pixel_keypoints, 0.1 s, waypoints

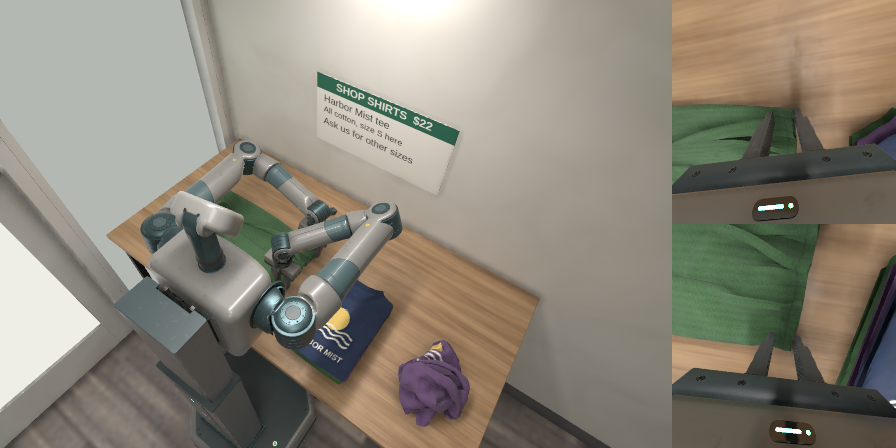R -202 223 1485, -11 59 80, 81 52 -27, 34. L -92 109 1581, -12 57 81, 81 53 -25, 37. Base. Camera 1319, 4 -63 -78

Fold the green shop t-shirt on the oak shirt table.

R445563502440582501449590503 L477513503480543504471533501 B500500500
